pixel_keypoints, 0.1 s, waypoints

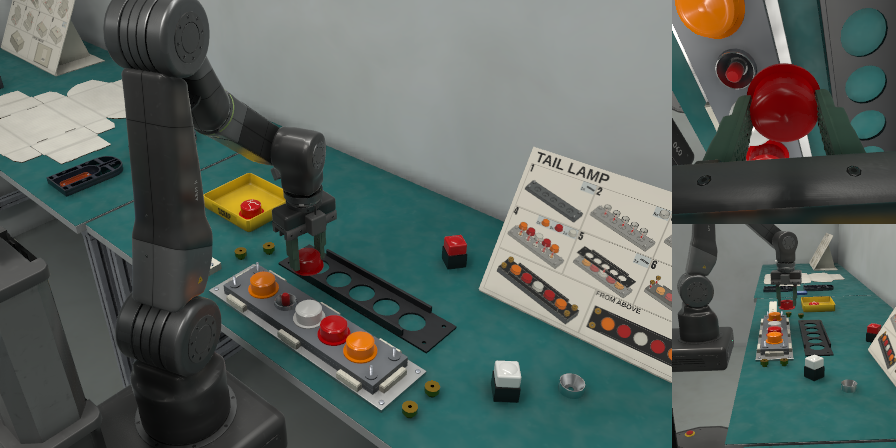R -54 62 1319, 3 83 56, 79 -36 50, 47. Base. Camera 902, -2 -83 -55

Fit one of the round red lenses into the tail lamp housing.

R448483491439575490465554491 B500500500
